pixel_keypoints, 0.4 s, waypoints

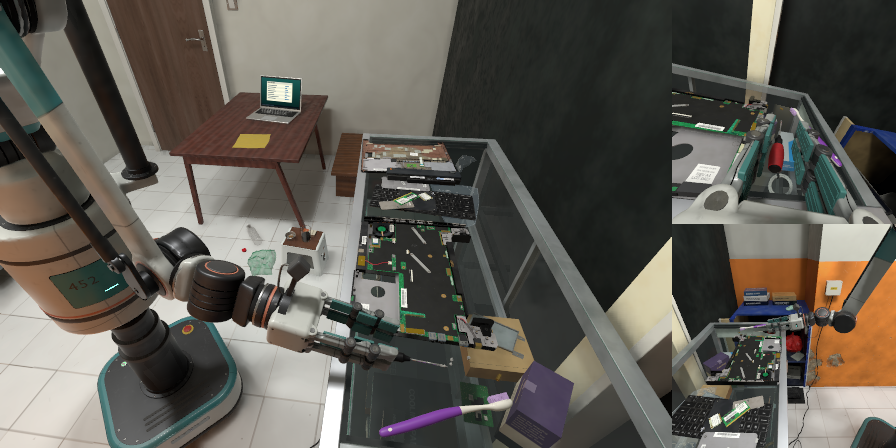R 64 171 466, 96 29 -3, -21 61 -77, 33. Camera 1462, 0 -78 -63

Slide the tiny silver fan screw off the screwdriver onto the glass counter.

R515611367585645445586697441
